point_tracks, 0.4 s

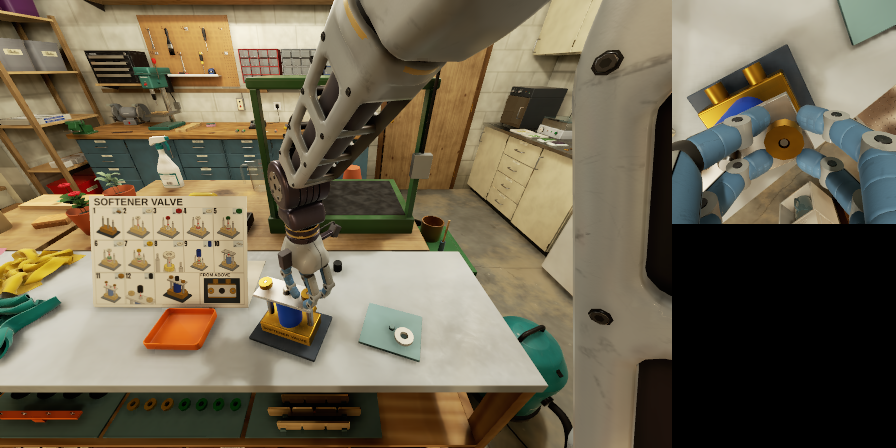R -59 144 515, -1 84 54, 72 38 -58, 18, tips 19 -17 147, 18 17 147, -18 17 147, -18 -17 147. Camera 551, 0 -84 -54
0: (303.3, 246.7, 0.450)
1: (301.2, 286.5, 0.526)
2: (313.0, 296.3, 0.504)
3: (0.019, -0.017, 0.147)
4: (0.018, 0.017, 0.147)
5: (-0.018, 0.017, 0.147)
6: (-0.018, -0.017, 0.147)

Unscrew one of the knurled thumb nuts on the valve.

0: (303.4, 246.7, 0.450)
1: (302.1, 289.0, 0.520)
2: (311.9, 293.8, 0.510)
3: (0.019, -0.011, 0.146)
4: (0.018, 0.010, 0.146)
5: (-0.018, 0.011, 0.146)
6: (-0.018, -0.009, 0.146)
